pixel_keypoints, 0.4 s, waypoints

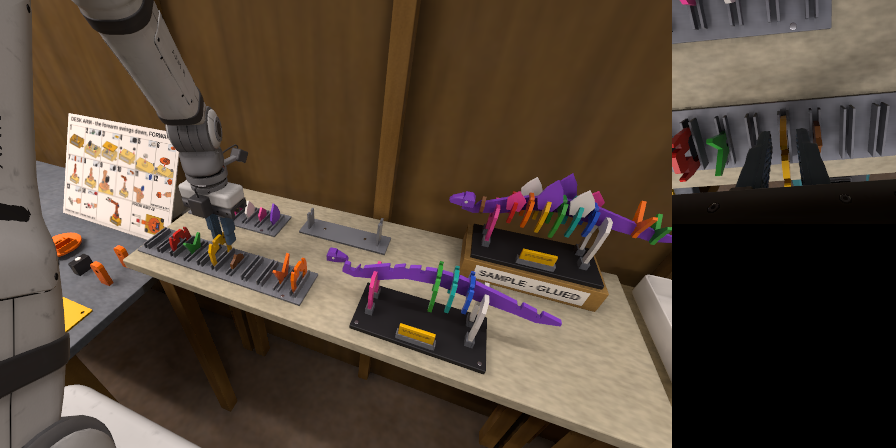R -230 25 650, -1 80 60, 93 23 -29, 22. Base. Camera 471, 1 -79 -61

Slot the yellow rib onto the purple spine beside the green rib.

R374441498383515494391518504 B500500500
